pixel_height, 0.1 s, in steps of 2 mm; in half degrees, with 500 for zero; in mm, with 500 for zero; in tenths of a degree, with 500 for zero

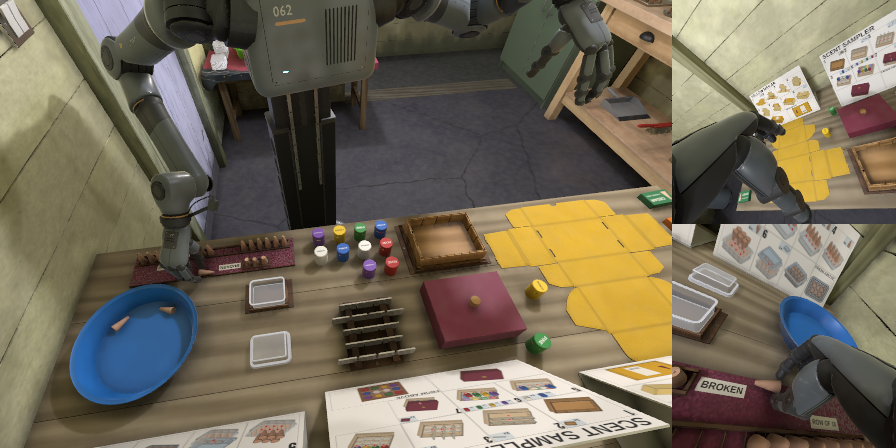R -357 707 410, 10 99 3, -19 4 -98, 10, tips 17 28 124, 25 65 125, 6 44 74, -13 40 66. L 442 325 615, 1 100 -1, -50 1 86, 96, tips 17 13 122, 29 -106 123, 6 -107 125, -18 -107 121. Base. Camera 1551, 0 78 62, 100 1 0

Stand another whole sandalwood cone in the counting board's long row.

R198270422503498527501t500500500i500499500m500500501r500500500 L557083613 B500500500
